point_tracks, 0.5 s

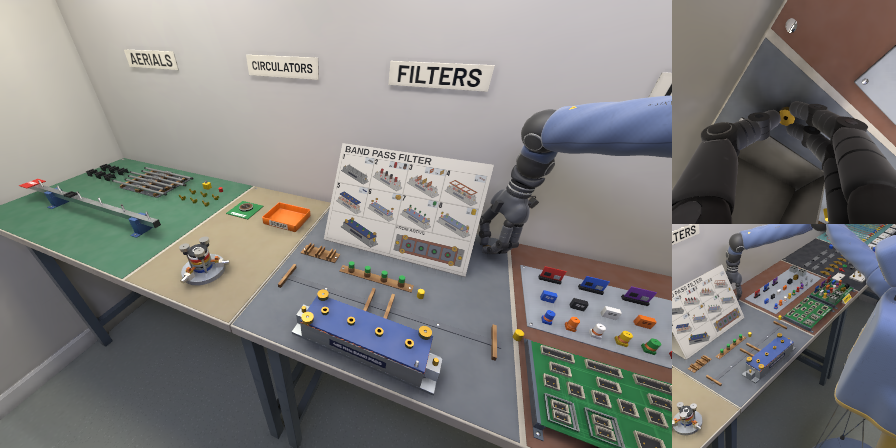R 452 59 880, -11 79 61, 21 62 -76, 9, tips 0 -16 176, 15 16 177, -15 15 178. Camera 577, 0 -82 -57
0: (506.5, 209.8, 0.807)
1: (484.8, 239.6, 0.891)
2: (490.7, 246.2, 0.869)
3: (0.000, -0.016, 0.176)
4: (0.015, 0.016, 0.177)
5: (-0.015, 0.015, 0.178)

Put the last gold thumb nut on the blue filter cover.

0: (525.5, 208.4, 0.722)
1: (500.4, 242.5, 0.802)
2: (505.2, 247.6, 0.787)
3: (0.000, -0.004, 0.171)
4: (0.015, 0.009, 0.175)
5: (-0.015, 0.005, 0.174)
